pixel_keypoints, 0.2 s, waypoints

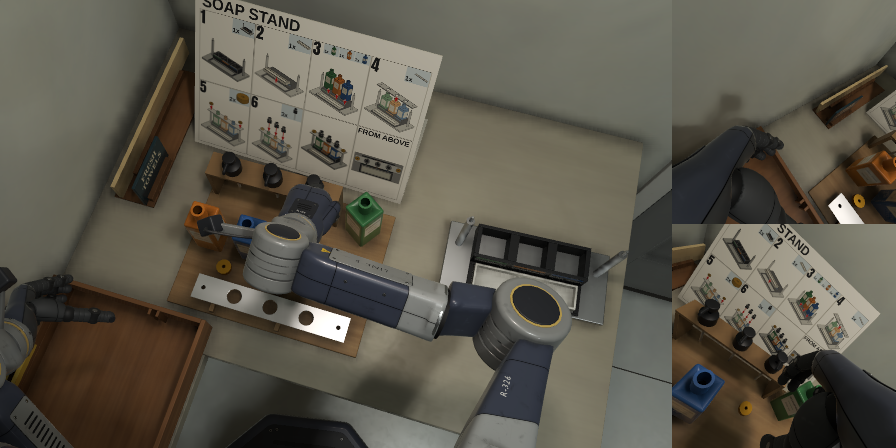R -52 6 956, 1 35 94, 28 -90 33, 59, tips 15 10 125, 24 84 125, 6 84 125, -10 40 66, -21 39 60. L -368 110 897, 60 -2 80, 75 36 -56, 96, tips 15 12 123, 21 -106 124, 4 -106 125, -13 -107 122, -28 -104 102. Base. Camera 1072, -1 -35 -94

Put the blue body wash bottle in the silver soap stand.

R402445503404527502420455504t500500500i500500500m500500500r500500500l500500500 L165626500 B500500500
